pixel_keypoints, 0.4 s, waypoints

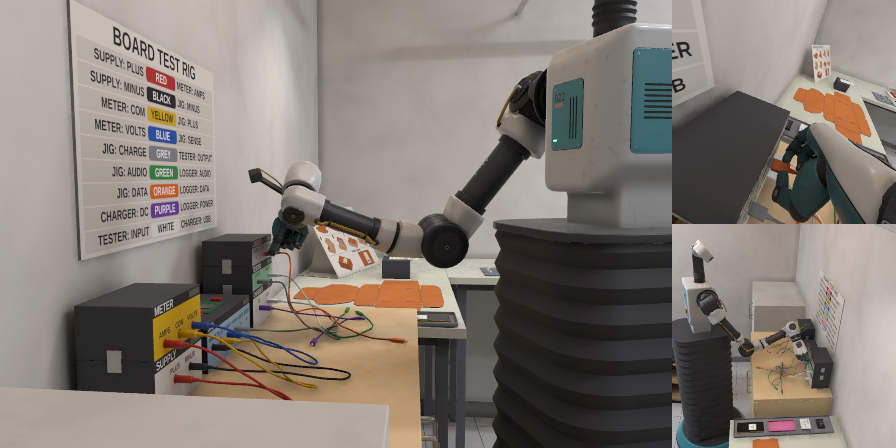R -146 74 1292, -38 91 16, 10 -13 99, 4, tips 17 33 106, 18 59 109, 6 45 63, -10 43 56, -22 42 51. Base. Camera 1198, -1 -100 -8

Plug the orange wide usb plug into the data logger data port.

R454475500434548503436545497t503519489i505479486m500500500r499501500l500499500 B500500500
